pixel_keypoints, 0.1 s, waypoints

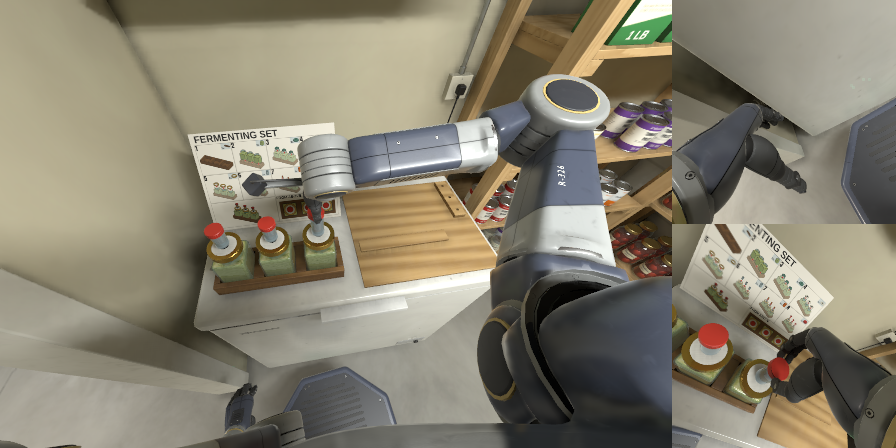R -44 -29 529, 0 61 79, -15 -78 61, 32, tips 16 24 124, 24 72 126, 7 71 126, -10 43 56, -22 42 51. L -264 595 755, 0 62 79, 24 76 -60, 96, tips 15 12 123, 21 -106 124, 4 -106 125, -13 -107 122, -28 -104 102. Base. Head -14 52. Camera 1482, 0 -62 -79

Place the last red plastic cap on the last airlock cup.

R473429474482494507479474484t500511498i499494499m500495499r499499501l500500500 L406775500418810500417743500 B500500500 E505496
